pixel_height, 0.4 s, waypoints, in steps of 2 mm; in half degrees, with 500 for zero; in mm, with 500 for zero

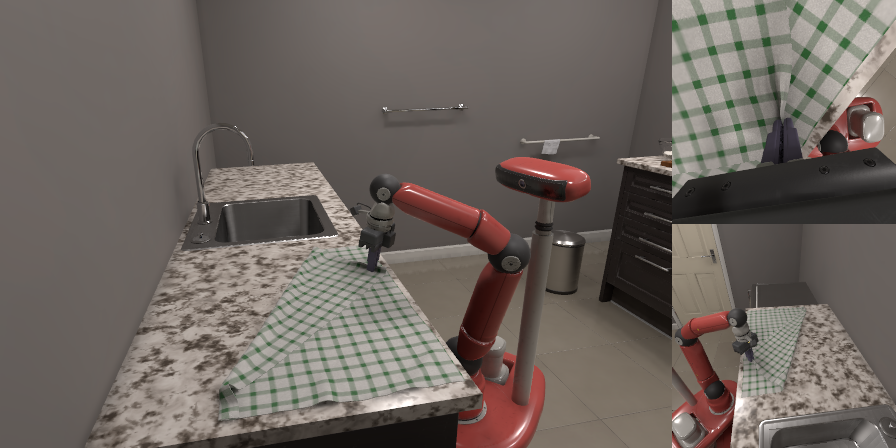R 83 489 1057, -14 98 11, 54 -2 84, 2. Camera 1415, -1 33 94, 100 3 0

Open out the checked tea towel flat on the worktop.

R361246488485506517498
